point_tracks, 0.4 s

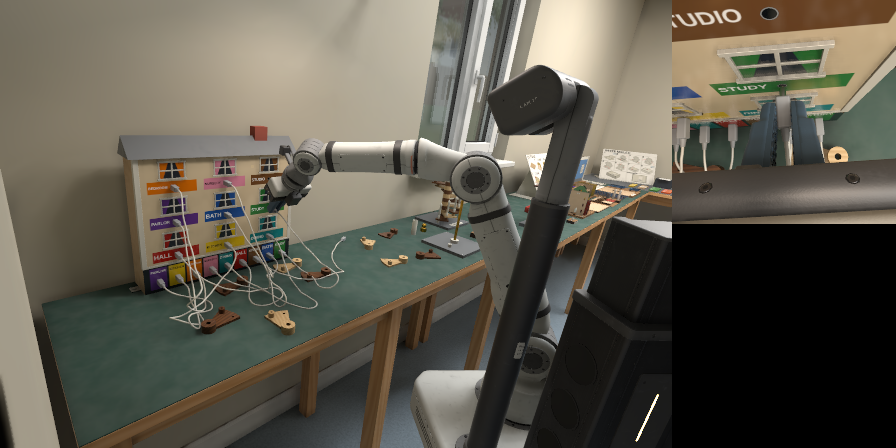R -174 -46 1022, -51 51 70, 74 -16 66, 11. Base. Camera 1246, 9 -94 -32
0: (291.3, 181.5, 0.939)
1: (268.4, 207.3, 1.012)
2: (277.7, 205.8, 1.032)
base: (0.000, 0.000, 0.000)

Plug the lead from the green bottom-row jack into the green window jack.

0: (287.7, 180.2, 0.949)
1: (266.9, 205.6, 1.026)
2: (272.9, 204.7, 1.039)
